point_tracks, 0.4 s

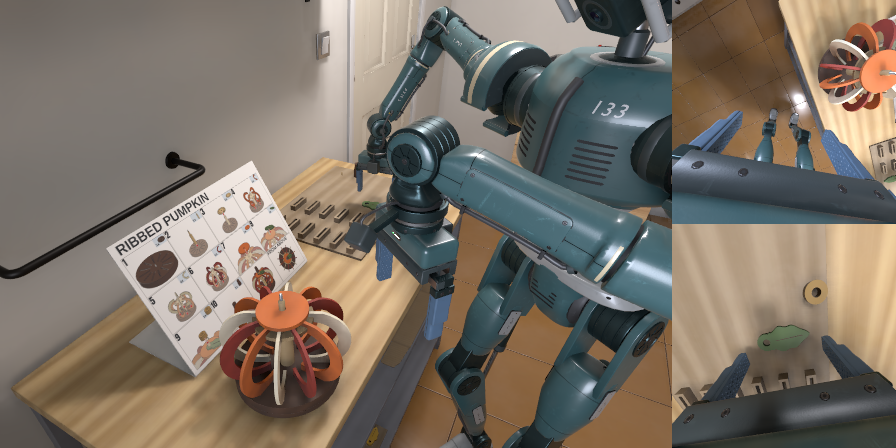R 127 -105 1361, 2 85 53, 91 21 -37, 101. L 93 97 572, 1 84 54, -41 -49 77, 110. Base. Camera 719, -1 -84 -54
0: (377.0, 153.8, 1.297)
1: (357.8, 185.9, 1.383)
2: (394.0, 193.1, 1.339)
10: (414.2, 219.9, 0.506)
11: (381.6, 268.5, 0.622)
12: (435.0, 330.6, 0.522)
base: (0.000, 0.000, 0.000)

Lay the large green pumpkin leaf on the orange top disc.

0: (377.0, 154.8, 1.298)
1: (357.9, 186.9, 1.384)
2: (394.1, 194.1, 1.340)
